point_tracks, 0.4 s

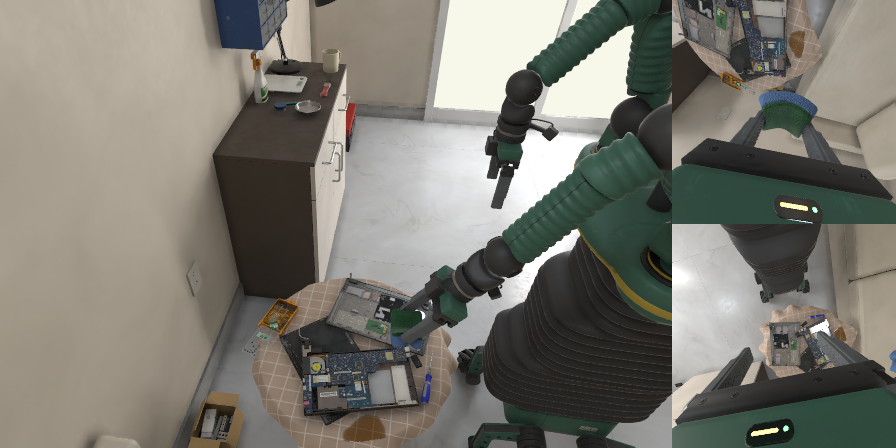R 391 -88 1105, 0 75 67, -16 66 -74, 110. L 154 210 958, -57 58 58, -10 66 -75, 63. Base. Camera 1742, 0 -75 -66
0: (506.0, 145.3, 1.025)
1: (491.4, 172.1, 1.152)
2: (496.5, 203.9, 1.057)
10: (447.4, 294.1, 0.888)
11: (407.7, 338.1, 0.927)
12: (406.8, 306.1, 0.989)
base: (0.000, 0.000, 0.000)

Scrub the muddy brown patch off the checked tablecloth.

0: (505.6, 144.7, 1.027)
1: (491.1, 171.8, 1.155)
2: (496.1, 203.2, 1.059)
10: (447.1, 293.0, 0.890)
11: (407.6, 336.8, 0.929)
12: (406.6, 305.4, 0.990)
base: (-0.001, 0.013, 0.000)
